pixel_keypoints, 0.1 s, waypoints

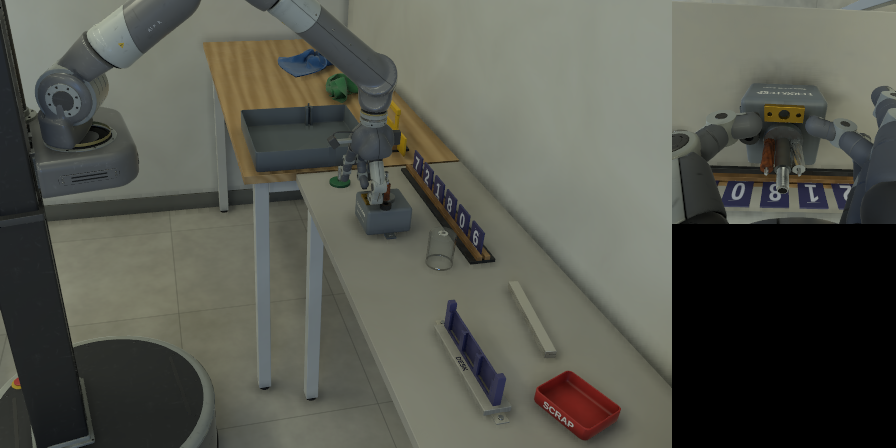R 75 -72 1579, -4 86 51, -24 -51 83, 43, tips 0 -34 158, 30 99 175, 0 32 160, -30 97 176. Base. Camera 829, 4 -86 -51

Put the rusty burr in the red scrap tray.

R534382500535463498527442502t500498501i500516490m500502501r500523486
